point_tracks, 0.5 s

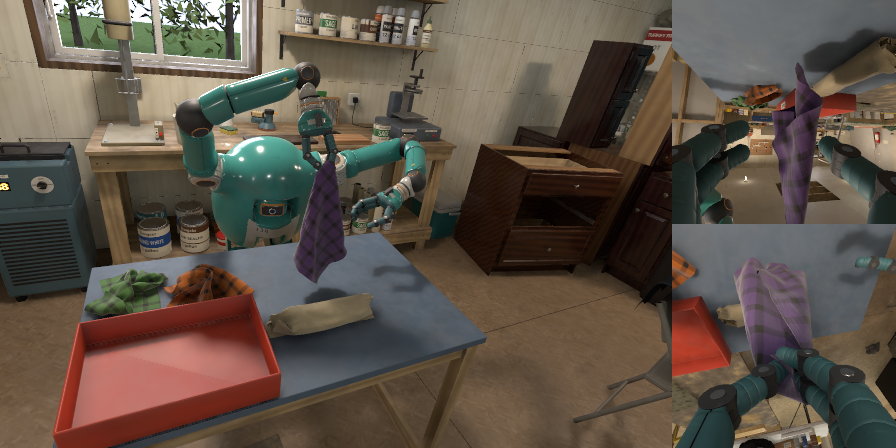R -34 -145 964, 18 98 10, 93 -20 30, 0, tips 0 -3 146, 12 1 146, -12 4 147. L 85 -14 1160, -77 55 -32, 59 42 -69, 60, tips 0 39 145, 12 -38 147, -12 -37 146. Base. Camera 689, 11 -88 -46
0: (313.5, 121.2, 0.953)
1: (318.3, 168.0, 0.961)
2: (325.5, 166.9, 0.967)
3: (0.000, -0.003, 0.146)
4: (0.012, 0.001, 0.146)
5: (-0.012, 0.004, 0.147)
10: (389.8, 198.6, 1.199)
11: (370.5, 223.9, 1.133)
12: (354.3, 213.5, 1.188)
13: (0.000, 0.039, 0.145)
14: (0.012, -0.038, 0.147)
15: (-0.012, -0.037, 0.146)
base: (0.000, 0.000, 0.000)

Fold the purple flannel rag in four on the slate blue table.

0: (314.8, 121.1, 0.943)
1: (320.0, 168.4, 0.961)
2: (327.5, 167.0, 0.960)
3: (0.000, 0.019, 0.132)
4: (0.012, -0.014, 0.137)
5: (-0.012, -0.014, 0.137)
10: (388.7, 198.8, 1.204)
11: (370.7, 224.2, 1.134)
12: (353.7, 213.9, 1.188)
14: (0.012, -0.037, 0.147)
